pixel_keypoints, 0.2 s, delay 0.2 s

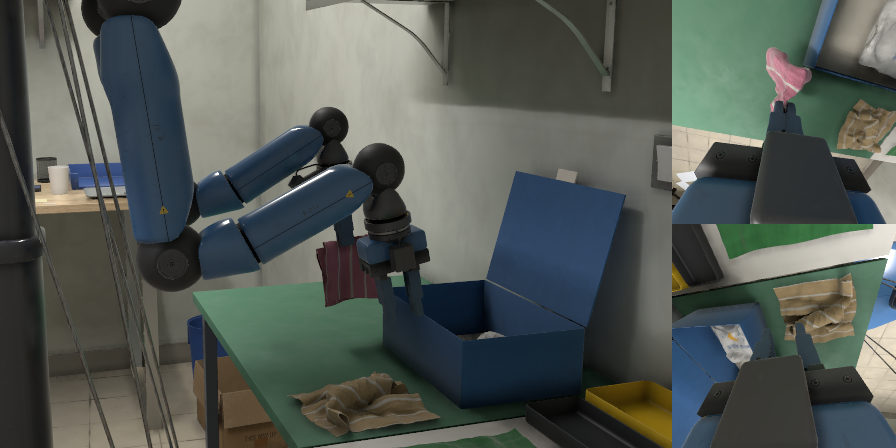R 102 131 1284, 18 94 28, -93 25 -27, 33. L 18 29 1666, 14 96 23, 38 16 -91, 5. Base. Camera 1334, 0 -98 -18

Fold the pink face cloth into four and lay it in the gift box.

R553517500 L520413520529502521523498524 B500500500
